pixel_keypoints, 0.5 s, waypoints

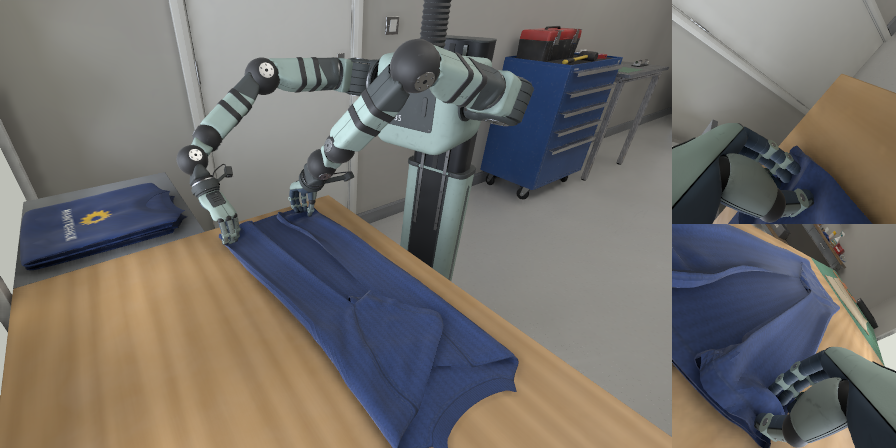R -259 30 908, 3 86 50, 68 35 -64, 20, tips 13 19 105, 18 51 106, 3 52 105, -10 50 102. L -85 -41 1025, -4 83 55, 58 47 -67, 17, tips 13 -19 105, 18 -48 106, 4 -50 106, -10 -50 102. Base. Camera 517, 0 -85 -52

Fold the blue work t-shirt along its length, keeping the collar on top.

R386454501394517495397521509t500511500i500488498m500490500r500490500 L469421501471482506467476497t500498499i500509498m500510500r500511500 B500500500
